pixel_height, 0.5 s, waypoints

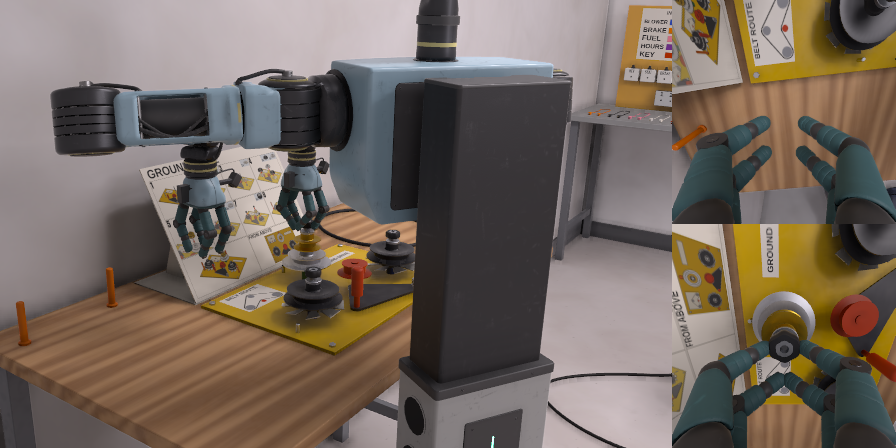R -65 465 1467, 0 100 -1, 83 0 -56, 25, tips 18 -20 130, 19 21 131, -19 5 126, -19 -6 126. L -237 442 1250, 0 100 0, 74 0 -67, 28, tips 19 22 131, 19 -22 131, -19 -22 131, -19 21 131. Base. Camera 608, 1 30 95, 100 -2 0

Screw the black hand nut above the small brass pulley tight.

R298220143500633500485t500518493i500473488m500489494r500511494 L203244166500500500501t500500500i500500501m500500501r500500500 B500500500
